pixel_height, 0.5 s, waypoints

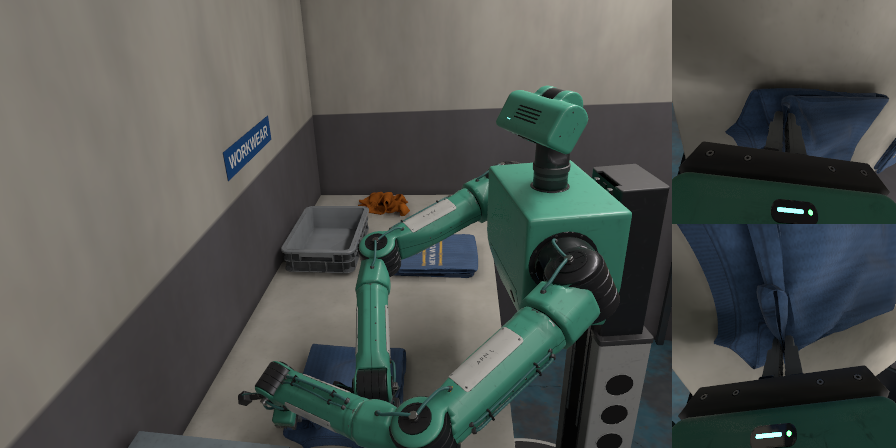R 28 975 956, 9 89 44, 18 -45 87, 4. L -180 972 985, 9 89 44, 17 -45 88, 5. Base. Camera 1016, -4 43 90, 100 9 0

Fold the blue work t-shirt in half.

R382418042500500500515 L297414044500500500510 B500500500
